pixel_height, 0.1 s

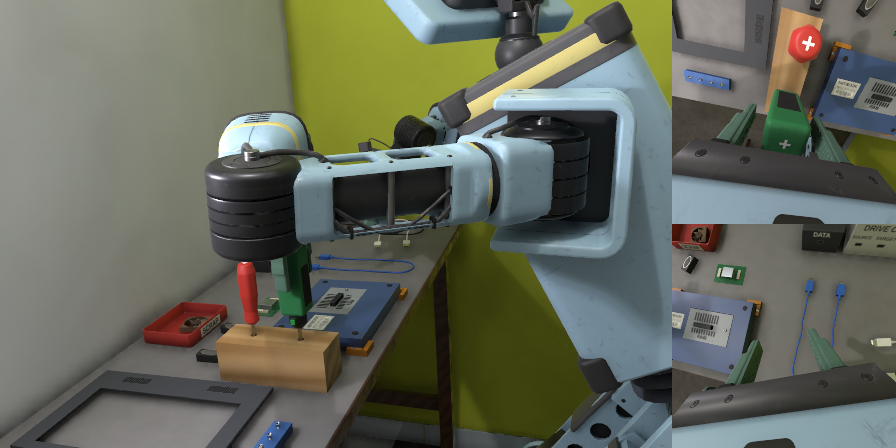R 42 381 1370, -54 84 -2, -4 0 100, 64. L -95 339 924, 0 100 -1, 35 1 94, 75. Base. Camera 520, -2 27 96, 100 9 0

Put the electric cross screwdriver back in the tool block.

R368216140 L290251217
